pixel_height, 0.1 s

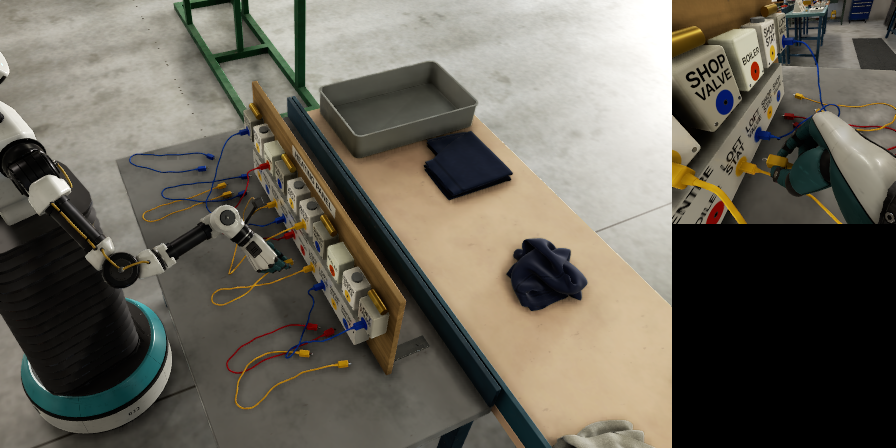R -92 1381 1157, 59 76 27, 42 0 -91, 3, tips 16 34 124, 16 59 125, 7 45 63, -10 43 56, -22 41 51. Base. Camera 1506, 3 72 69, 100 -4 0

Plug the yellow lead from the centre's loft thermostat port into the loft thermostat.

R282244176500501500497t502522491i504480492m500500500r500500500l500500500 B500500500
